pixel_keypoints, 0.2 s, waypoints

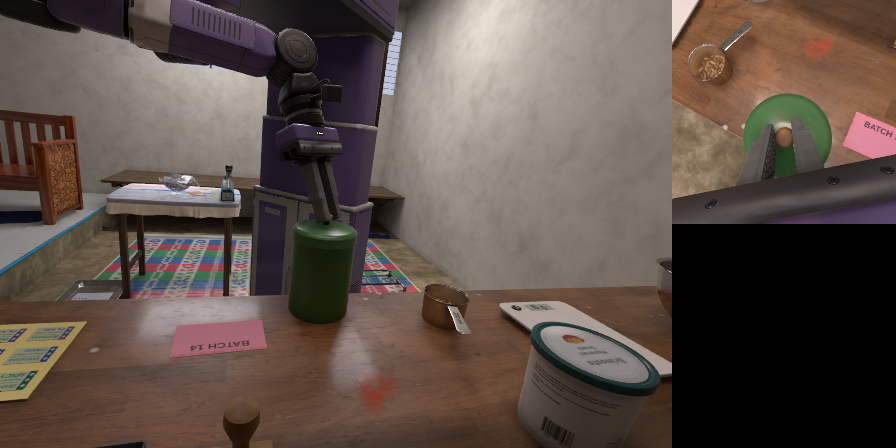R -14 -17 564, 24 97 1, -58 15 -80, 20. Camera 313, 11 -96 -26

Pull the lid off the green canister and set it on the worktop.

R476354487497459474490461502
